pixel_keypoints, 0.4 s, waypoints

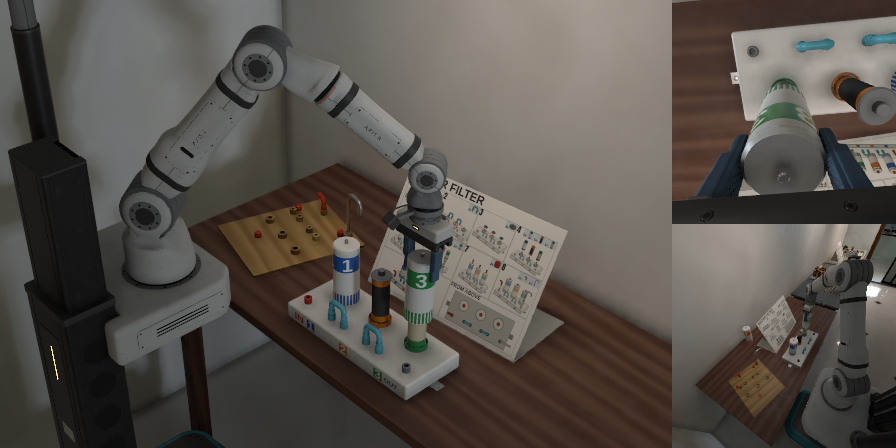R 171 88 1977, -1 85 53, -66 -41 63, 59. Base. Camera 1375, 0 -84 -54

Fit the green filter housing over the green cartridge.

R586522514595606516571584512 B500500500
